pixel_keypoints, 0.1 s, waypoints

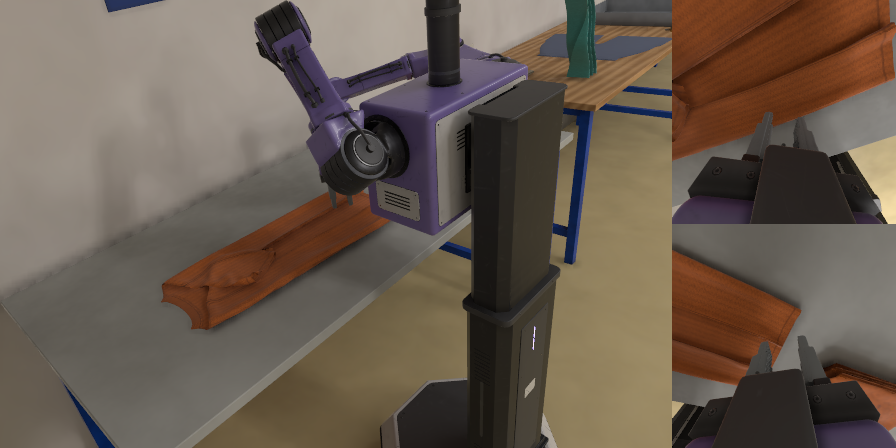R 22 -200 1615, 13 85 51, 21 -52 83, 39. L 16 -62 1394, 13 85 50, 98 -18 6, 32. Base. Camera 1557, -13 -86 -50

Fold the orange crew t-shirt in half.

R501353506501414504510400506 L517394527531450529511459522 B500500500
